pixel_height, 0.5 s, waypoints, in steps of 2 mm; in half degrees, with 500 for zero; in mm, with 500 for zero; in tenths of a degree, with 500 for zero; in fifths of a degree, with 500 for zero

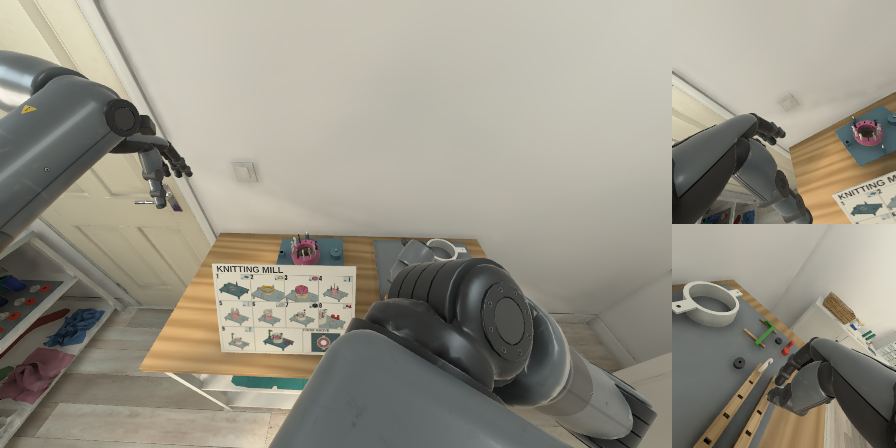R 314 649 399, 0 100 0, 100 0 4, 0, tips 25 35 124, 25 59 125, 6 44 75, -13 41 67. L -347 257 407, -1 100 0, 15 0 -99, 96, tips 17 13 122, 29 -106 123, 6 -107 125, -18 -107 121. Base. Head -58 42. Camera 1588, 0 67 74, 100 0 0

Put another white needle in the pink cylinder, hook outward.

R441298459500509499499t501499499i500500500m500499501r500500500 L171184665 B500500500 E503499
